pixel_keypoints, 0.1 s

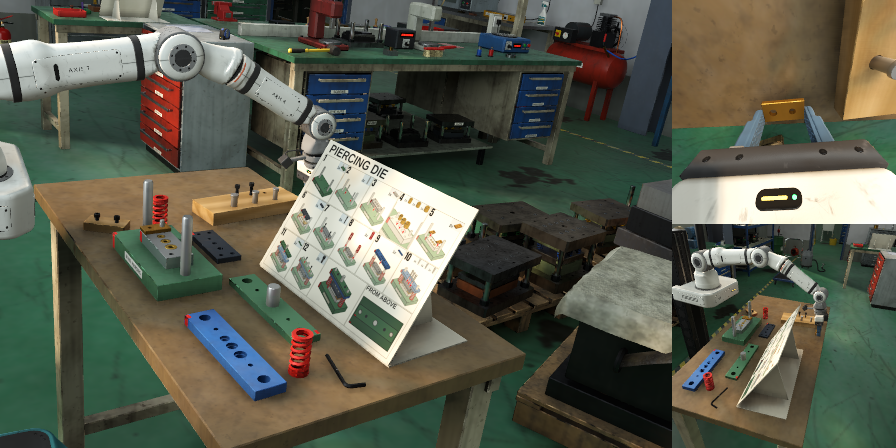R -47 -34 1751, -2 90 43, -58 -36 73, 55. Base. Camera 652, 11 -92 -37

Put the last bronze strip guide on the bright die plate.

R471407477479483482462470476 B500500500
